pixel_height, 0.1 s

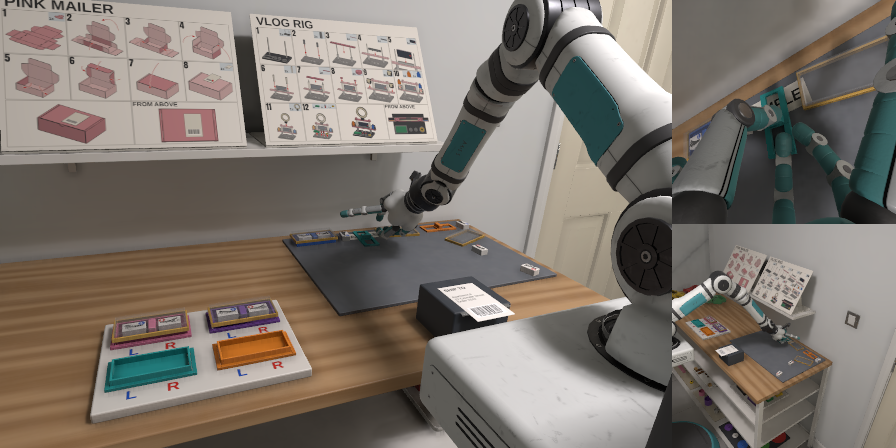R 140 393 1102, -38 62 68, 30 78 -55, 18, tips 0 -17 147, 113 -37 129, 10 14 147, -11 14 146, -113 -36 129. Base. Camera 453, 1 34 94, 100 -4 0

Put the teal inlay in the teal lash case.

R367220060500500500499t500500500i500500500m500500500r501500500l500500500 B500500500
